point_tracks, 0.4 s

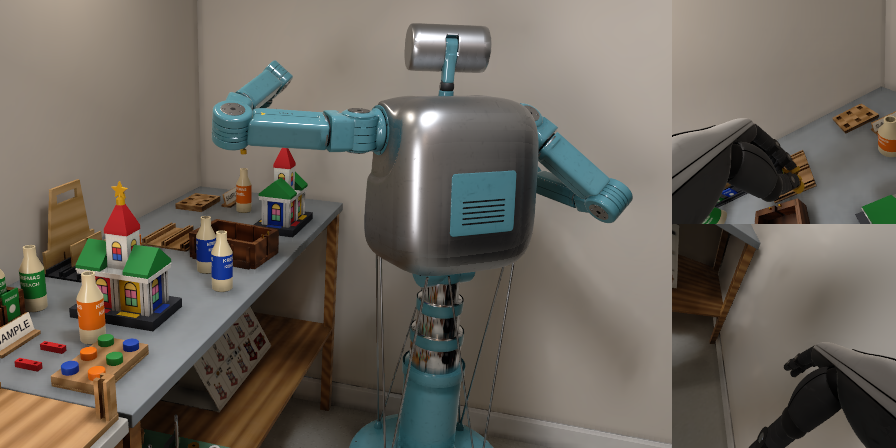R 516 29 2118, -1 97 23, -37 -21 90, 96, tips 15 -12 123, 21 106 124, 4 106 125. L -265 -237 1890, -2 86 51, 99 8 -9, 2, tips 16 -37 124, 21 -53 126, 4 -55 125. Base. Camera 664, 4 -95 -31
0: (499.7, 194.9, 2.090)
1: (508.3, 236.2, 2.065)
2: (486.7, 228.0, 2.170)
3: (0.015, -0.012, 0.123)
4: (0.021, 0.106, 0.124)
5: (0.004, 0.106, 0.125)
10: (239.5, 99.1, 1.829)
11: (245.4, 139.7, 1.889)
12: (237.9, 139.3, 1.891)
13: (0.016, -0.037, 0.124)
14: (0.021, -0.053, 0.126)
15: (0.004, -0.055, 0.125)
base: (0.000, 0.000, 0.000)

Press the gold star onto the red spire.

0: (499.7, 194.9, 2.091)
1: (508.3, 236.2, 2.066)
2: (486.7, 228.0, 2.170)
10: (263.3, 86.8, 1.889)
11: (267.8, 126.6, 1.948)
12: (261.2, 126.0, 1.951)
13: (0.017, -0.048, 0.120)
14: (0.021, -0.045, 0.123)
15: (0.005, -0.051, 0.124)
